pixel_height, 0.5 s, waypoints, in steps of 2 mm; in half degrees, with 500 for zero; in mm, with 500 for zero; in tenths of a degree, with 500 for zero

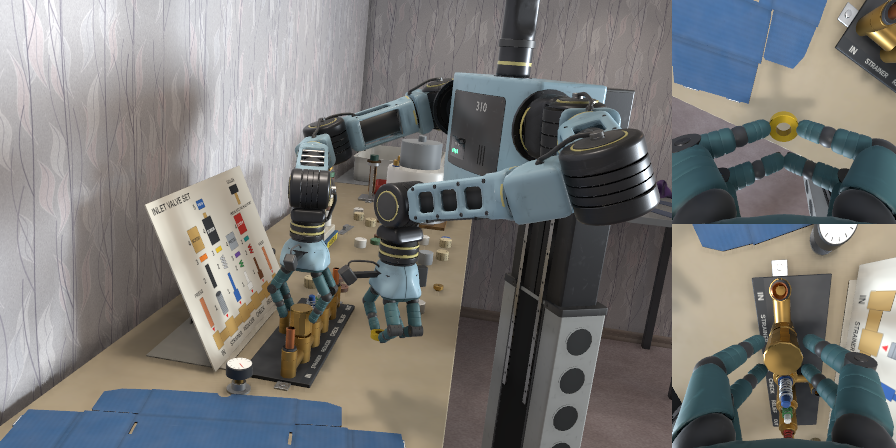R -30 444 1083, -1 100 1, -96 -1 27, 39, tips 18 -27 131, 19 28 131, -19 28 131, -19 -27 131. L 113 427 933, -1 100 0, -28 0 96, 21, tips 19 18 109, 19 -19 109, -19 -7 109, -19 7 109. Base. Camera 1348, 2 25 97, 100 -7 0

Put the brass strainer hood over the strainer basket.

R301308451500393499501t500500500i500501500m500500500r500500500 L388340460500500500485t500499499i500503498m500502499r500498499
